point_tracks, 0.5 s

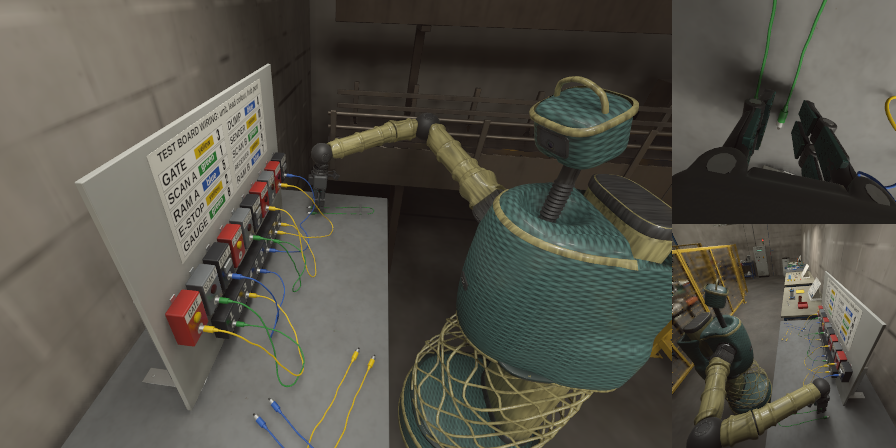R -79 -96 1454, -10 81 58, 6 58 -81, 34. Base. Camera 831, 2 -81 -58
0: (319.1, 177.4, 1.385)
1: (317.2, 198.3, 1.476)
2: (317.4, 204.7, 1.433)
base: (0.000, 0.000, 0.000)

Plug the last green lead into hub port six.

0: (319.0, 184.2, 1.400)
1: (317.1, 205.2, 1.486)
2: (317.4, 210.4, 1.451)
